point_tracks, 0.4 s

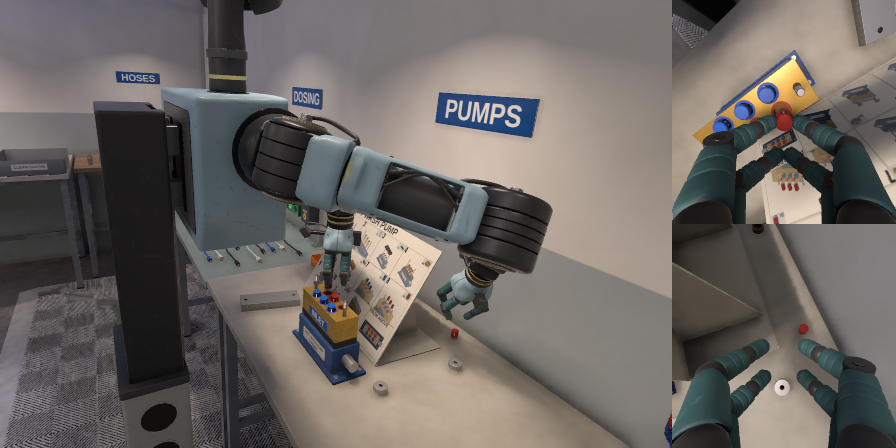R 281 196 959, -11 65 75, 99 2 13, 28, tips 18 -22 131, 19 22 131, -19 22 131, -19 -22 131. L 1 129 964, -6 94 33, 12 -32 94, 13, tips 19 15 131, 19 -14 131, -19 -7 128, -19 7 128. Base. Camera 1410, 5 -94 -32
0: (474.7, 279.3, 0.869)
1: (446.0, 307.4, 0.956)
2: (465.4, 307.2, 0.962)
3: (0.018, -0.022, 0.131)
4: (0.019, 0.022, 0.131)
5: (-0.019, 0.022, 0.131)
6: (-0.019, -0.022, 0.131)
10: (338.8, 230.2, 0.925)
11: (336.4, 275.2, 0.980)
12: (334.7, 281.4, 0.949)
13: (0.019, 0.015, 0.131)
14: (0.019, -0.014, 0.131)
15: (-0.019, -0.007, 0.128)
16: (-0.019, 0.007, 0.128)
base: (0.000, 0.000, 0.000)

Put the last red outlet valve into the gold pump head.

0: (466.7, 285.1, 0.923)
1: (448.2, 305.4, 1.025)
2: (468.0, 308.4, 1.017)
10: (338.4, 232.3, 0.923)
11: (335.7, 278.6, 0.971)
12: (334.8, 282.5, 0.952)
13: (0.019, 0.009, 0.129)
14: (0.016, -0.004, 0.127)
15: (-0.019, -0.006, 0.127)
16: (-0.019, 0.006, 0.128)
